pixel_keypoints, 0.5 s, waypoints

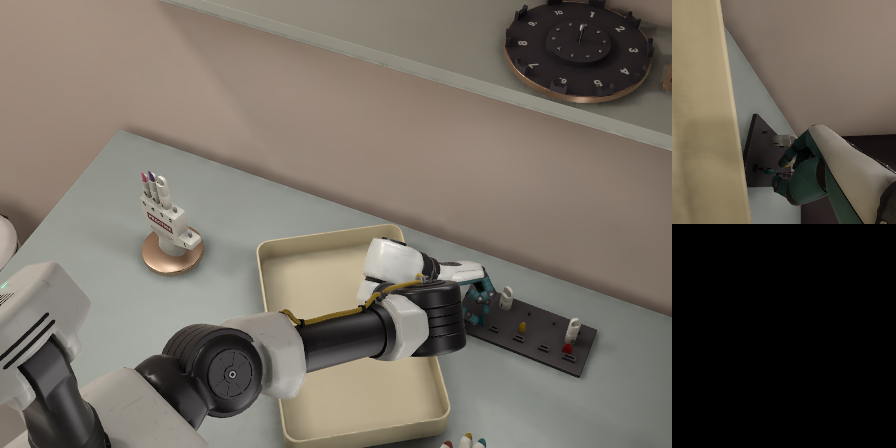R 255 157 1703, 49 81 33, 75 -58 30, 5, tips 15 32 124, 16 61 126, 6 44 74, -10 40 66, -21 39 59. Base. Camera 2290, -1 -63 -78

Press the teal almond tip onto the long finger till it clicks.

R612553501638638502646628501t500509500i501490499m500500500l500500499 B500500500
